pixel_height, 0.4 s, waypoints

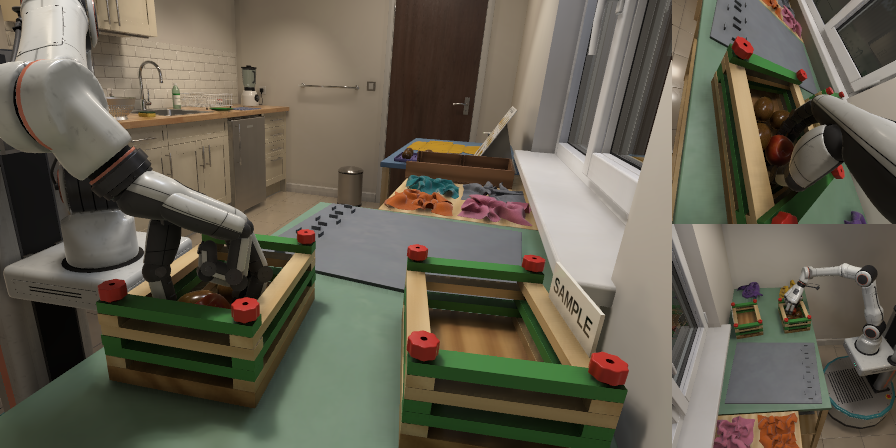R -149 288 469, 11 98 -17, 84 0 54, 52, tips 22 26 177, 34 100 178, 9 97 177, -14 61 79, -31 60 72. Base. Camera 347, 1 32 95, 100 -4 0

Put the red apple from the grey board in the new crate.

R212313059500500500506t500496500i500502500m500504500r500500500l501500500
